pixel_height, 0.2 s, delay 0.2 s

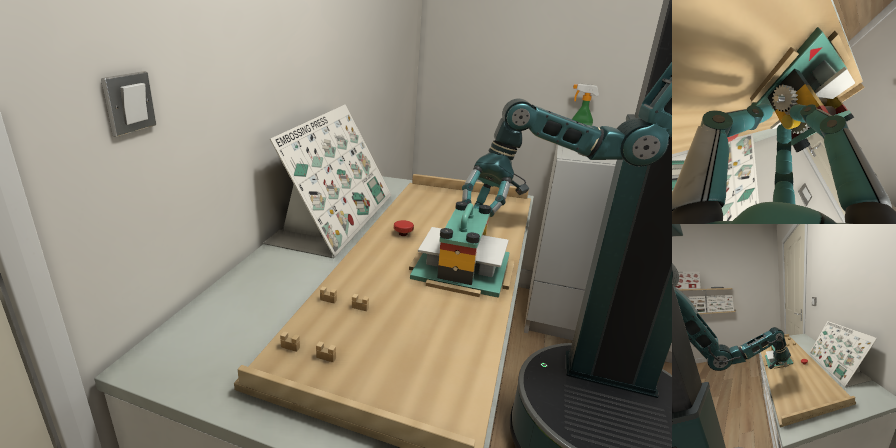R 313 434 1000, -45 67 -58, -11 -69 -71, 22, tips 0 -24 152, 15 9 156, -14 8 156. Base. Camera 528, 0 42 91, 100 1 0

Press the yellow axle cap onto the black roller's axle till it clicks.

R474213093500500500485t500500500i489494495m511494495 B500500499
